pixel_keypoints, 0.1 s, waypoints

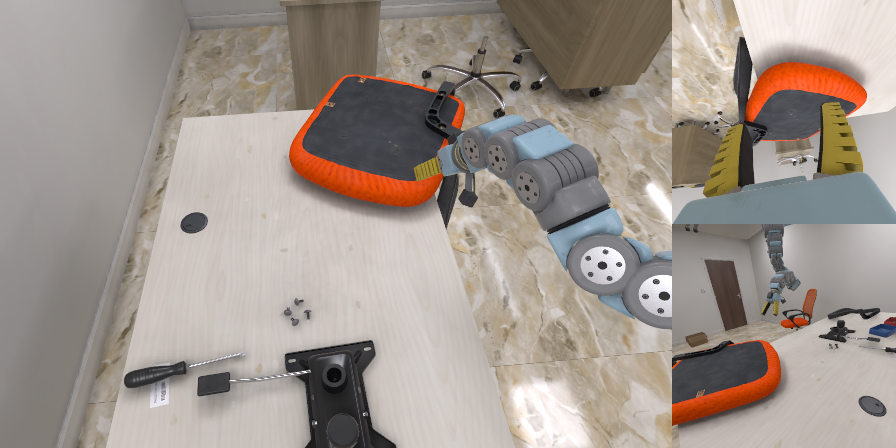R 228 -119 906, -14 7 99, -96 22 -16, 80. Base. Camera 854, -2 -63 -78

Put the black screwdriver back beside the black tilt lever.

R629394492624408493584421494 B500500500
